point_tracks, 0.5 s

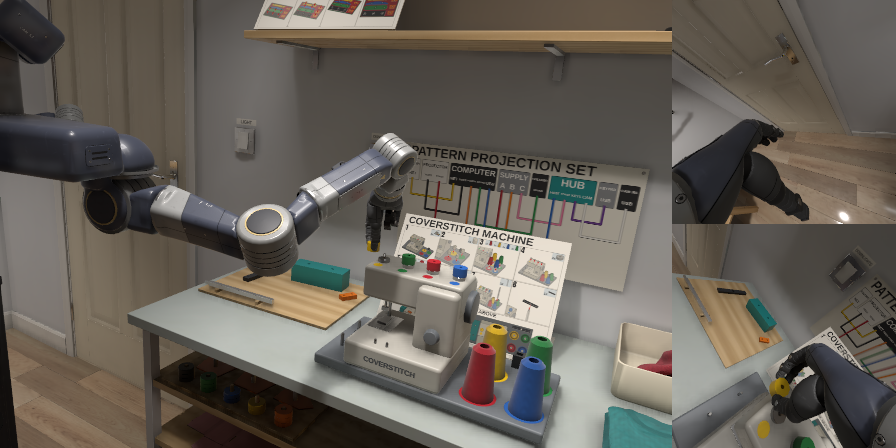R 84 40 1125, -7 96 26, 2 -26 97, 21, tips 15 30 124, 24 65 125, 6 66 125, -10 43 56, -22 41 51. L -704 -95 1474, -6 96 26, 17 26 -95, 96, tips 15 12 123, 21 -106 124, 4 -106 125, -13 -107 122, -28 -104 102. Base. Camera 579, 6 -97 -25
0: (377.6, 188.1, 1.094)
1: (373.3, 244.0, 1.105)
2: (372.4, 238.6, 1.145)
3: (0.015, 0.030, 0.124)
4: (0.024, 0.065, 0.125)
5: (0.006, 0.066, 0.125)
6: (-0.010, 0.043, 0.056)
7: (-0.022, 0.041, 0.051)
10: (89.8, 148.8, 1.443)
11: (86.4, 194.4, 1.419)
12: (97.7, 186.3, 1.529)
13: (0.015, 0.012, 0.123)
14: (0.021, -0.106, 0.124)
15: (0.004, -0.106, 0.125)
16: (-0.013, -0.107, 0.122)
17: (-0.028, -0.104, 0.102)
base: (0.000, 0.000, 0.000)

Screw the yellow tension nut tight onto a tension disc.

0: (390.3, 185.4, 1.066)
1: (385.5, 241.9, 1.085)
2: (384.5, 238.3, 1.110)
3: (0.017, 0.046, 0.120)
4: (0.022, 0.056, 0.122)
5: (0.006, 0.058, 0.122)
7: (-0.021, 0.041, 0.051)
10: (89.8, 148.9, 1.443)
11: (86.4, 194.5, 1.419)
12: (97.8, 186.5, 1.529)
